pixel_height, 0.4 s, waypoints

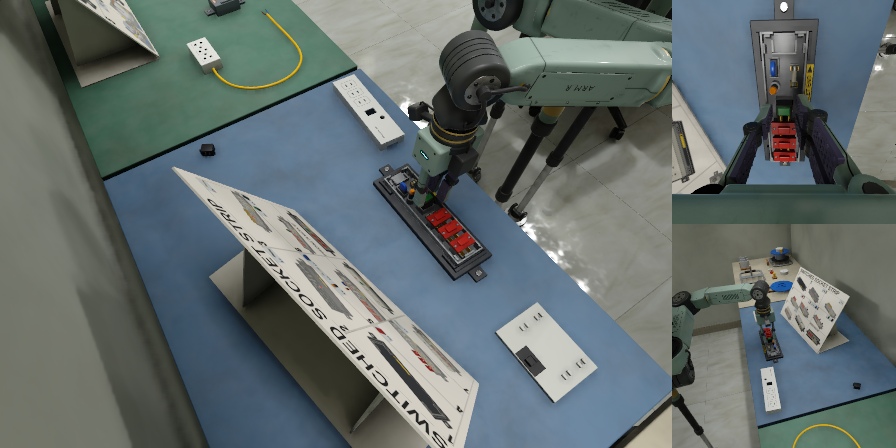R 149 567 396, -4 100 -2, 85 4 52, 29. Base. Camera 632, -2 86 51, 100 2 0

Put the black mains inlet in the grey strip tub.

R432183093478535504503 B500500500
